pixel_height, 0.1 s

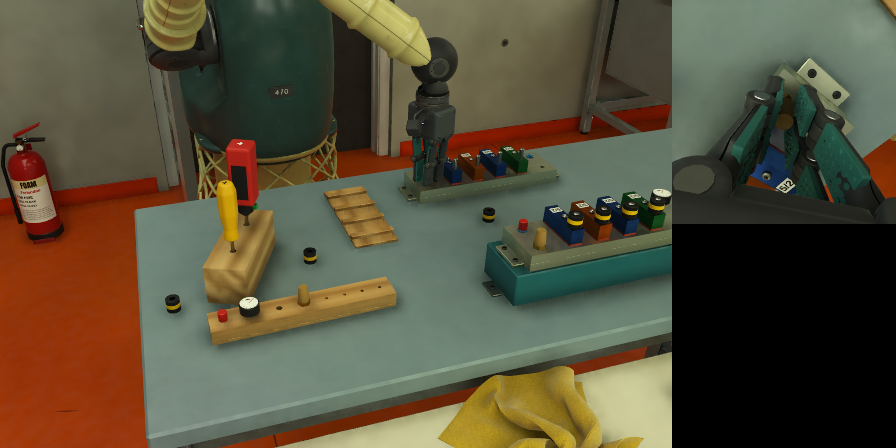R 174 618 1206, 0 100 0, -62 0 78, 13. Base. Camera 677, -1 52 85, 100 2 0

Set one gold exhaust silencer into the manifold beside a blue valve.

R428173057500509500511 B500500500
